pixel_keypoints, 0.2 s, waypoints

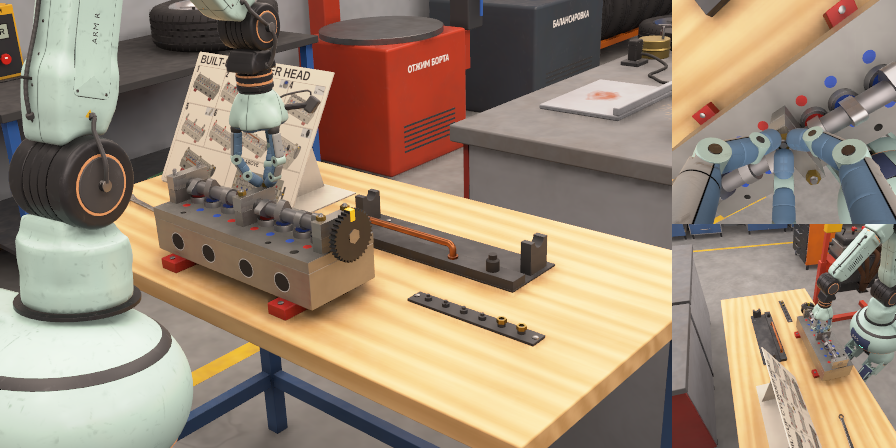R -118 -78 1497, 7 92 38, -33 38 -86, 7, tips 0 -12 146, 10 6 146, -11 6 146. Base. Camera 655, -6 -92 -38

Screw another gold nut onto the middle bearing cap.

R421325500432426498425432503t500503499i496498498m504497498 B500500500
